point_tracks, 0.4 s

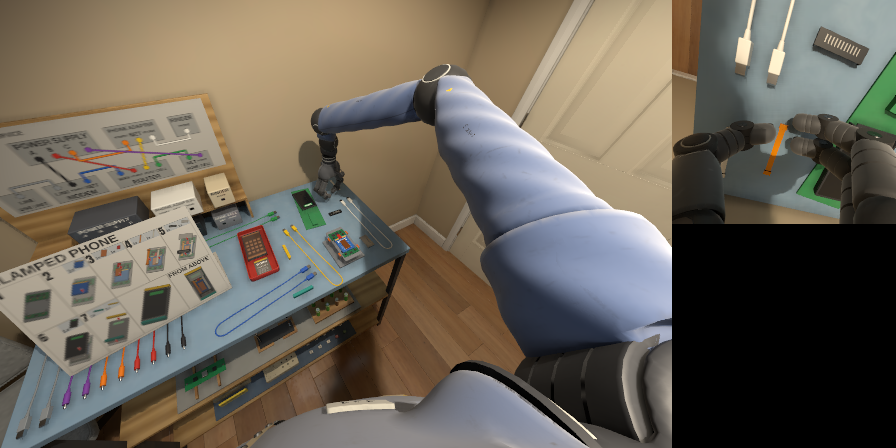R -29 -145 1080, 0 70 72, -73 49 -48, 17, tips 0 -21 159, 15 19 160, -15 19 160. Base. Head -15 45. Camera 694, 0 -70 -71
0: (328.4, 171.5, 0.994)
1: (331.8, 191.3, 1.089)
2: (326.1, 194.7, 1.071)
3: (0.000, -0.021, 0.159)
4: (0.015, 0.019, 0.160)
5: (-0.015, 0.019, 0.160)
base: (0.000, 0.000, 0.000)
head: (-0.254, 0.788)

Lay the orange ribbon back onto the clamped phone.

0: (328.5, 175.3, 1.009)
1: (332.0, 194.5, 1.104)
2: (326.4, 197.8, 1.086)
4: (0.015, 0.019, 0.161)
